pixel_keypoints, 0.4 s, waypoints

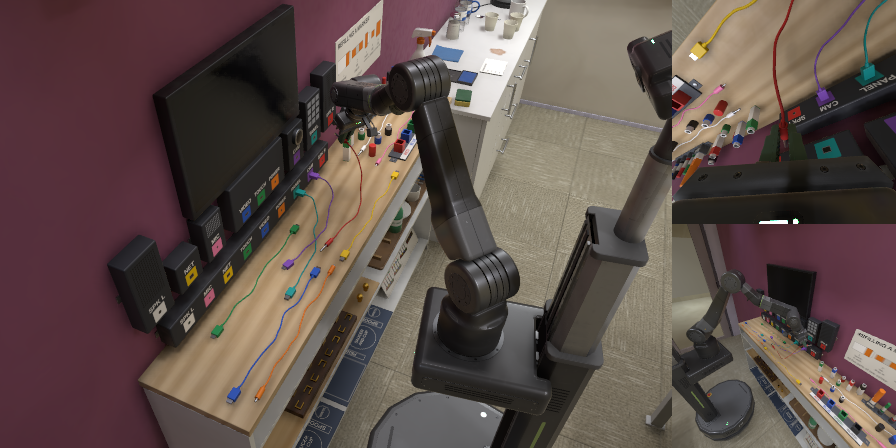R 25 -264 1683, -25 45 86, -81 39 -44, 11. Base. Camera 1113, 0 -74 -67

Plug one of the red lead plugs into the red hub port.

R520353538509387531505391533 B500500500
